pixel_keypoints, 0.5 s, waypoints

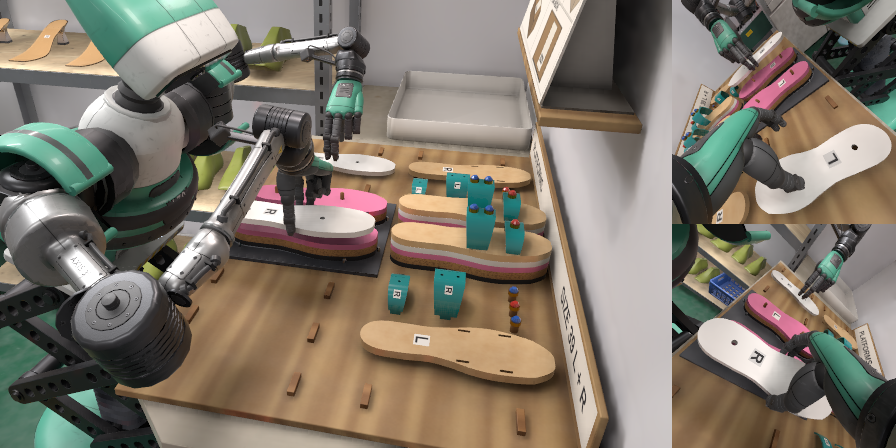R -63 -16 970, 0 86 51, 22 -49 84, 69, tips 15 4 124, 24 86 125, 6 90 125, -10 42 56, -22 42 51. L 2 -173 1272, -1 86 51, 20 -49 84, 86, tips 15 3 124, 24 -97 125, 7 -98 126, -10 -40 66, -22 -39 60. Base. Camera 581, 0 -86 -51

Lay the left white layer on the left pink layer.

R465378535462491541473461525t502531497i499486499m499483498r500500500l500500499 L503305528507368528497397526t500500500i500500500m500500500r500500500l500500500 B500500500
